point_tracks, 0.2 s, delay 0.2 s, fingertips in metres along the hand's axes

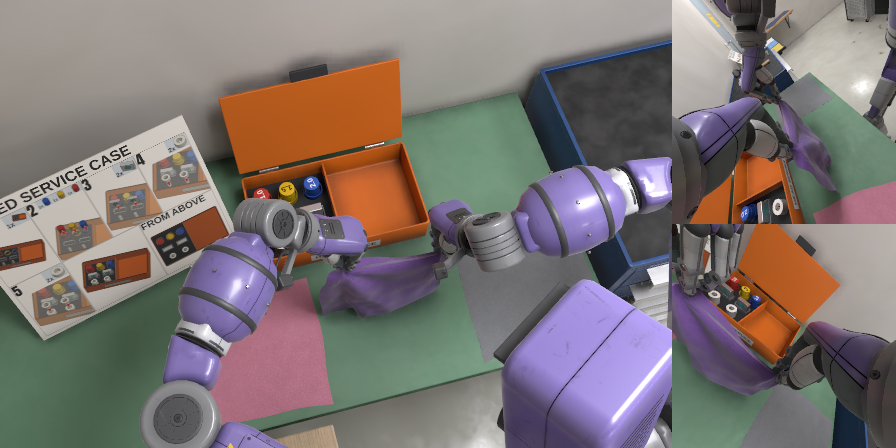R 183 39 1194, 6 48 87, -35 -81 47, 0, tips 14 39 125, 24 48 125, 6 49 126, -10 43 56. L 15 65 1157, 5 41 91, -97 25 -6, 0, tips 15 -40 126, 21 -52 126, 3 -49 127, -13 -47 122. Base. Camera 1300, -3 -41 -91
0: (447.9, 211.0, 1.089)
1: (444.5, 250.7, 1.189)
2: (439.5, 241.1, 1.199)
3 thumb: (0.014, 0.039, 0.125)
4 index: (0.024, 0.048, 0.125)
5 middle: (0.006, 0.049, 0.126)
6 ring: (-0.010, 0.043, 0.056)
10: (341.1, 233.5, 1.048)
11: (337.9, 263.5, 1.156)
12: (349.6, 260.5, 1.158)
13 thumb: (0.015, -0.040, 0.126)
14 index: (0.021, -0.052, 0.126)
15 middle: (0.003, -0.049, 0.127)
16 ring: (-0.013, -0.047, 0.122)
base: (0.000, 0.000, 0.000)

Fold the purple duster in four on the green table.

0: (450.2, 225.3, 1.100)
1: (447.3, 265.7, 1.198)
2: (442.4, 256.1, 1.208)
3 thumb: (0.017, 0.055, 0.119)
4 index: (0.021, 0.040, 0.122)
5 middle: (0.005, 0.040, 0.122)
6 ring: (-0.010, 0.042, 0.056)
10: (345.5, 250.3, 1.056)
11: (342.0, 278.5, 1.165)
12: (353.6, 275.5, 1.166)
13 thumb: (0.017, -0.061, 0.119)
14 index: (0.020, -0.040, 0.122)
15 middle: (0.004, -0.042, 0.123)
